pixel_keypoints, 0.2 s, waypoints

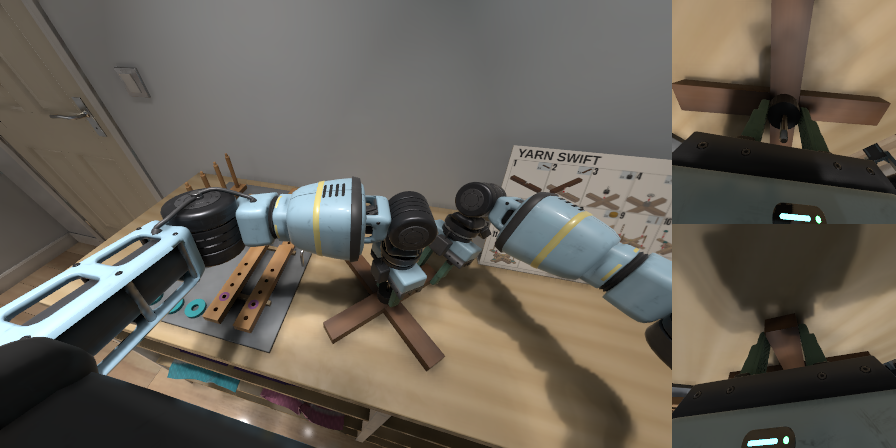R 227 119 556, -29 80 52, 51 59 -63, 40. L 113 147 492, 0 73 68, 36 64 -68, 41. Base. Head 14 43. Camera 488, 0 -73 -68

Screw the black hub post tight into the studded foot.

R617514500582558496598582504 L560546502551616502550583498 B500500500 E499499
